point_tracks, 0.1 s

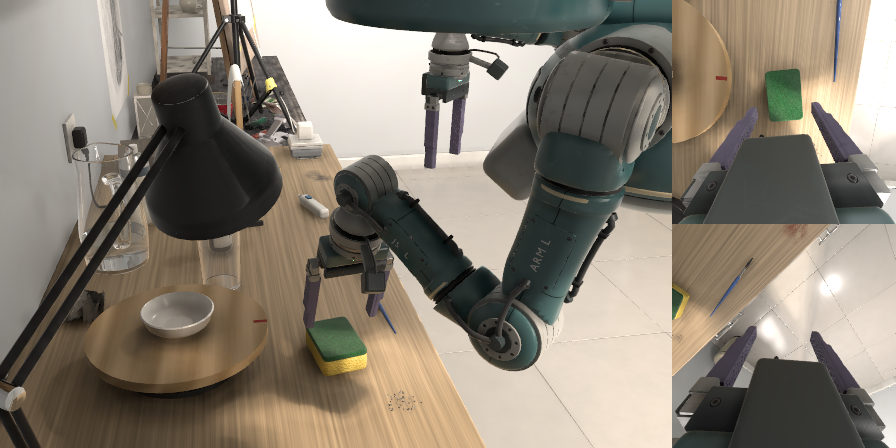R 182 -120 1153, 0 91 41, 58 -33 74, 80. L 7 122 930, -12 72 68, 94 -13 30, 80. Camera 580, 0 -91 -41
0: (447.1, 82.5, 1.104)
1: (427.9, 160.5, 1.116)
2: (455.3, 145.5, 1.190)
10: (351.9, 250.7, 0.848)
11: (373.7, 305.6, 0.945)
12: (305.1, 317.9, 0.914)

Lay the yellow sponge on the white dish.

10: (354.5, 267.2, 0.850)
11: (374.0, 315.1, 0.952)
12: (306.0, 327.7, 0.922)
